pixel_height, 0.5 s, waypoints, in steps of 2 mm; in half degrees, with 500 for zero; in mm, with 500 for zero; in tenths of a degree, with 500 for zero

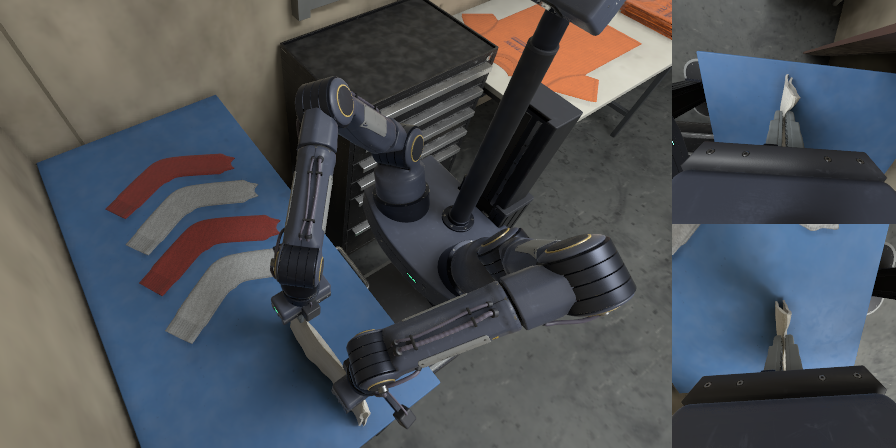R -51 830 315, -2 100 -1, 82 2 58, 4. L 67 830 158, -1 100 -2, -82 -2 -58, 4. Base. Camera 1836, 2 83 55, 100 -2 0

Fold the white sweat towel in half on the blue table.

R331305473486499519496 L385376472486500520496 B500500500
